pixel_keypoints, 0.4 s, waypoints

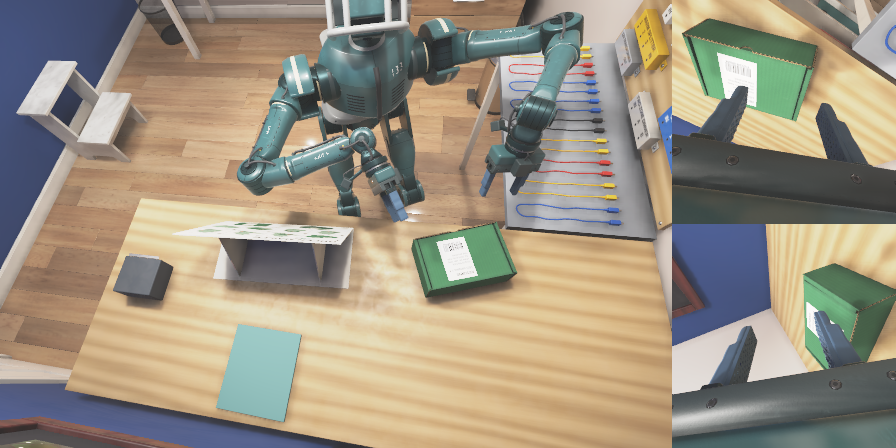R 158 -19 899, 43 90 0, -7 3 100, 60. L 405 -84 891, -4 69 72, 99 -5 10, 70. Base. Camera 1035, -11 -40 -91

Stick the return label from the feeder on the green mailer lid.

done
